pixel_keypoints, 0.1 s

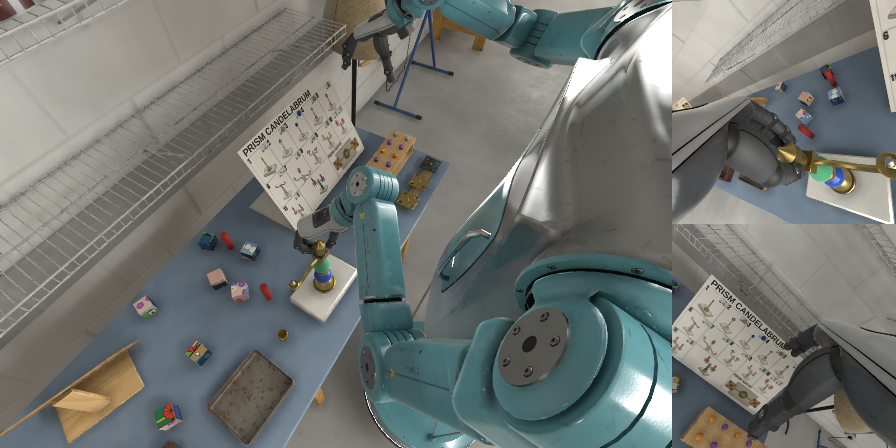R 74 -359 792, 3 56 83, -85 -42 31, 96, tips 15 -12 123, 21 106 124, 4 106 125. L -39 47 745, 2 55 83, 99 -13 6, 25, tips 15 -24 124, 24 -64 126, 7 -64 126. Base. Camera 875, -3 -56 -83

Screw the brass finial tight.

R534188500 L477484501490533495473527507t500497499i500502499m500501499 B500500500
